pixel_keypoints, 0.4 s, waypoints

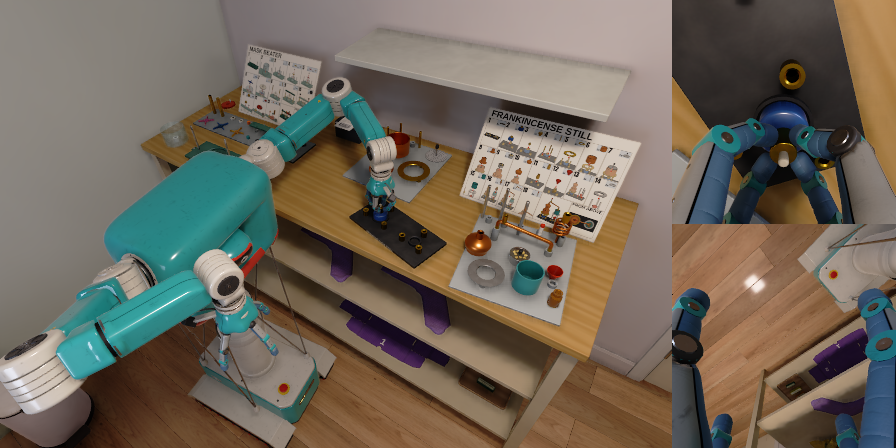R -191 241 876, 8 71 70, 48 -64 60, 126, tips 0 -73 123, 72 0 123, 0 72 123, -72 0 123. L 141 -54 1299, 7 71 70, -47 64 -60, 18, tips 0 15 124, 15 0 123, 0 -17 123, -16 0 123. Base. Camera 1798, -8 -71 -70

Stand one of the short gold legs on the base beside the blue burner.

R396618500i500500500r500500500 L544413485540467482546452489t500509499i508500500m500492500r493500500 B500500500
